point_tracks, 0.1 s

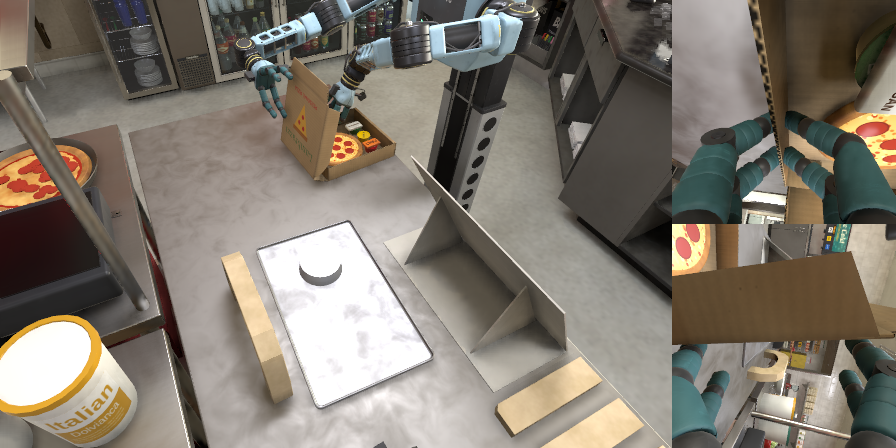R -155 -363 1178, 55 72 -43, 20 -61 -77, 112, tips 18 -71 128, 19 60 131, -19 60 131, -19 -59 131. L -27 -340 1371, -49 69 53, 46 72 -52, 0, tips 18 6 129, 19 -6 130, -19 -7 130, -19 5 130. Base. Camera 811, 0 -68 -73
0: (260.0, 70.7, 1.229)
1: (277.8, 113.4, 1.228)
2: (282.5, 73.9, 1.128)
3: (0.018, -0.071, 0.128)
4: (0.019, 0.060, 0.131)
5: (-0.019, 0.060, 0.131)
6: (-0.019, -0.059, 0.131)
10: (345.0, 88.0, 1.307)
11: (328.1, 121.4, 1.365)
12: (325.4, 117.8, 1.376)
13: (0.018, 0.006, 0.129)
14: (0.019, -0.006, 0.130)
15: (-0.019, -0.007, 0.130)
16: (-0.019, 0.005, 0.130)
base: (0.000, 0.000, 0.000)

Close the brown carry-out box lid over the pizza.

0: (263.2, 82.1, 1.263)
1: (272.8, 125.6, 1.256)
2: (281.9, 89.0, 1.159)
3: (0.018, -0.068, 0.129)
4: (0.019, 0.061, 0.131)
6: (-0.019, -0.060, 0.131)
10: (344.5, 88.7, 1.307)
11: (327.6, 122.0, 1.365)
12: (324.9, 118.4, 1.376)
13: (0.018, -0.020, 0.112)
14: (0.019, 0.036, 0.090)
15: (-0.019, 0.032, 0.095)
16: (-0.019, -0.033, 0.095)
